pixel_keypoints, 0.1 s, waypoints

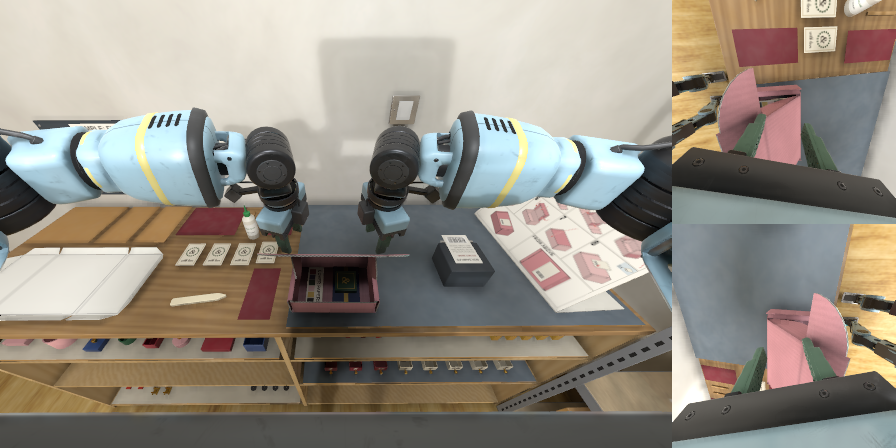R 88 30 499, 0 62 78, 27 75 -60, 51. L -99 30 502, 0 62 78, 29 -75 59, 50. Base. Head 0 41. Camera 583, 0 -75 -66

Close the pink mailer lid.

R548486498532516504545559500 L446487495462516503449559498 B500500500 E498499
